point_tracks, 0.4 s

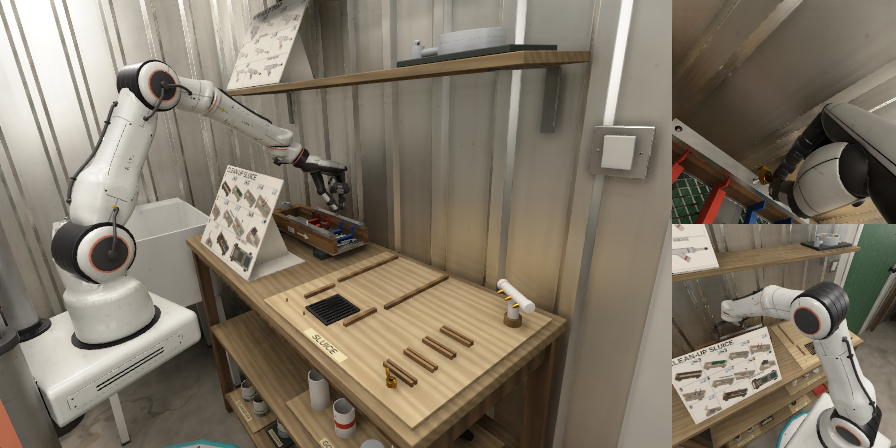R 9 -62 1269, 32 93 18, 84 -37 41, 0, tips 22 57 176, 24 77 178, 10 64 89, -15 60 80, -32 59 72. Base. Camera 483, -7 -94 -33
0: (325.8, 170.5, 1.248)
1: (335.1, 205.5, 1.265)
2: (340.0, 203.4, 1.273)
3: (0.022, 0.057, 0.176)
4: (0.024, 0.077, 0.178)
5: (0.010, 0.064, 0.089)
6: (-0.015, 0.060, 0.080)
7: (-0.032, 0.059, 0.072)
base: (0.000, 0.000, 0.000)

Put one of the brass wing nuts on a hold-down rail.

0: (326.1, 173.9, 1.252)
1: (335.3, 208.7, 1.269)
2: (340.3, 206.6, 1.277)
3: (0.025, 0.073, 0.171)
4: (0.026, 0.061, 0.172)
5: (0.010, 0.064, 0.088)
6: (-0.014, 0.060, 0.080)
7: (-0.031, 0.059, 0.072)
